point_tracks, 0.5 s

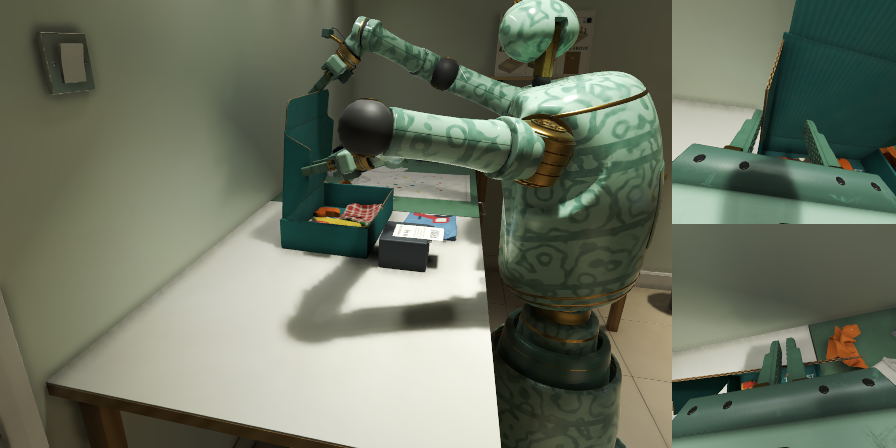R -60 -368 1266, -68 59 43, 24 -38 89, 9. L -57 -135 1097, -89 16 44, 37 -34 87, 56. Base. Camera 1266, 0 -93 -37
0: (342.8, 58.9, 1.214)
1: (311.8, 91.8, 1.253)
2: (314.8, 90.6, 1.279)
10: (356.6, 156.0, 1.045)
11: (317.9, 163.5, 1.130)
12: (305.0, 170.8, 1.064)
base: (0.000, 0.000, 0.000)

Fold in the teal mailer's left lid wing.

0: (342.6, 59.4, 1.214)
1: (311.6, 92.2, 1.253)
2: (314.6, 91.0, 1.279)
10: (358.0, 154.9, 1.054)
11: (320.2, 162.2, 1.141)
12: (306.9, 169.3, 1.076)
